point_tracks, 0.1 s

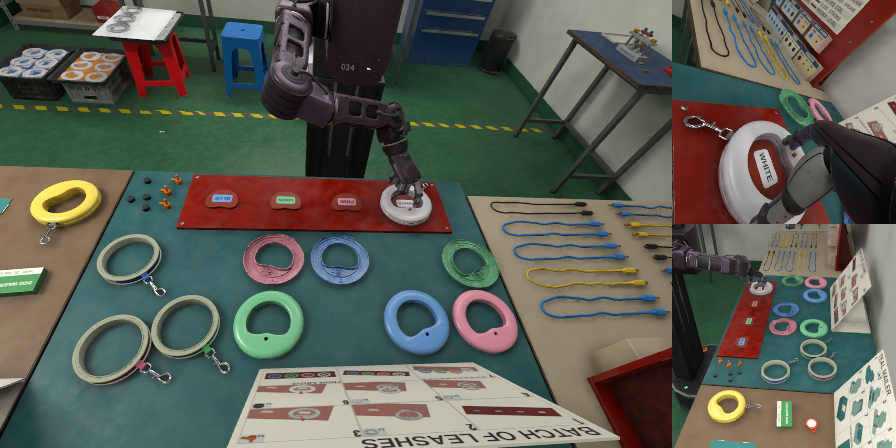R 183 -89 866, -9 66 75, 64 61 -46, 81, tips 13 -11 103, 20 86 105, 5 90 105, -9 34 56, -18 32 50. Base. Camera 648, 10 -63 -77
0: (414.1, 154.3, 0.776)
1: (388.9, 180.3, 0.890)
2: (416.1, 201.2, 0.843)
3: (0.013, -0.011, 0.103)
4: (0.020, 0.086, 0.105)
5: (0.005, 0.090, 0.105)
6: (-0.009, 0.034, 0.056)
7: (-0.018, 0.032, 0.050)
base: (0.000, 0.000, 0.000)

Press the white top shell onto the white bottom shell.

0: (418.1, 157.8, 0.770)
1: (392.8, 183.8, 0.883)
2: (420.7, 204.7, 0.836)
3: (0.013, -0.012, 0.103)
4: (0.020, 0.089, 0.104)
7: (-0.018, 0.033, 0.049)
